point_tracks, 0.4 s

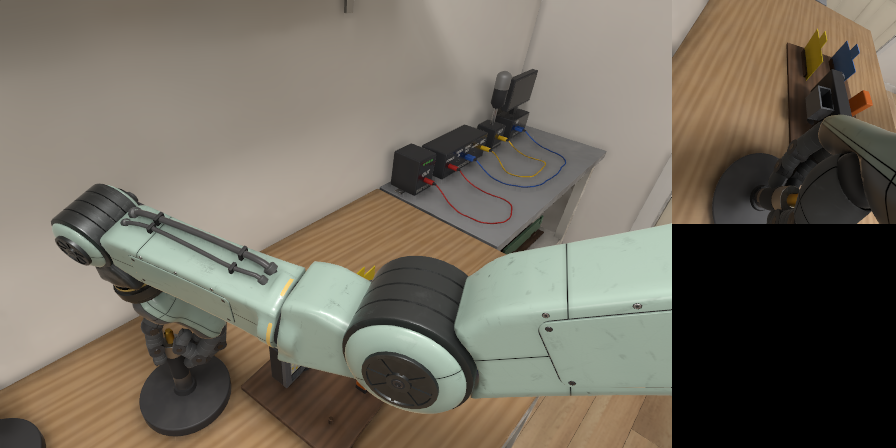R -237 191 630, -38 81 45, 86 12 50, 20, tips 16 36 148, 32 73 149, 10 78 150, -13 52 67. Base. Camera 641, 3 -81 -59
0: (193.5, 292.1, 0.576)
1: (160.7, 352.2, 0.619)
2: (189.2, 351.2, 0.640)
3: (0.016, 0.036, 0.148)
4: (0.032, 0.073, 0.149)
5: (0.010, 0.078, 0.150)
6: (-0.013, 0.052, 0.067)
base: (0.000, 0.000, 0.000)

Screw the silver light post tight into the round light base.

0: (197.1, 293.1, 0.576)
1: (167.1, 352.3, 0.622)
2: (185.0, 352.8, 0.634)
3: (0.032, 0.068, 0.136)
4: (0.028, 0.059, 0.144)
5: (0.007, 0.057, 0.141)
